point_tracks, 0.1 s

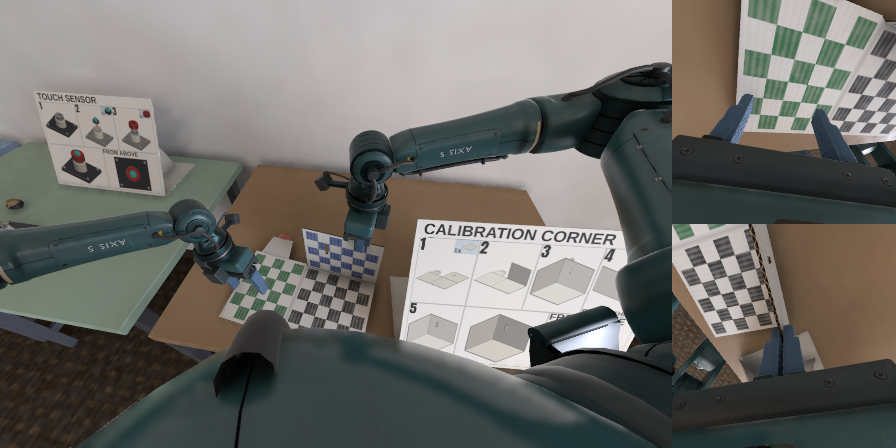R 50 43 508, 0 67 74, 29 -71 64, 2. L -201 141 556, 21 70 68, 93 6 -35, 70. Base. Camera 562, 0 -67 -75
0: (364.3, 201.7, 0.419)
1: (357.9, 247.9, 0.501)
2: (360.3, 239.8, 0.515)
10: (218.9, 251.8, 0.475)
11: (263.4, 287.4, 0.541)
12: (231.7, 281.5, 0.572)
base: (0.000, 0.000, 0.000)

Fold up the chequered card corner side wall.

0: (364.8, 197.1, 0.411)
1: (358.4, 244.2, 0.494)
2: (360.6, 236.8, 0.507)
10: (207.3, 247.0, 0.484)
11: (253.5, 282.5, 0.547)
12: (223.4, 277.7, 0.580)
